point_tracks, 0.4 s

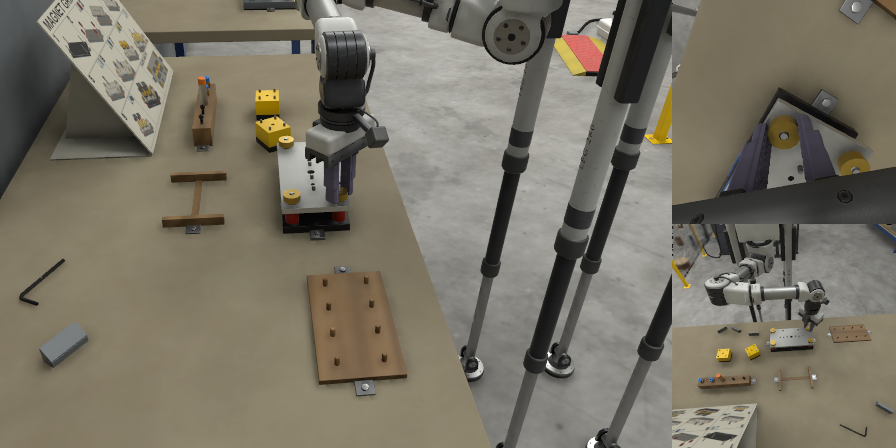R 6 -53 1004, -2 81 58, -65 43 -63, 25. Base. Camera 608, 2 -81 -58
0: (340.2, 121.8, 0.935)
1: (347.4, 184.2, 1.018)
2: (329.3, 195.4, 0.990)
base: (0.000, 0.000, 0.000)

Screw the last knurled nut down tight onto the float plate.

0: (340.2, 122.4, 0.935)
1: (352.8, 185.6, 1.017)
2: (323.8, 195.0, 0.993)
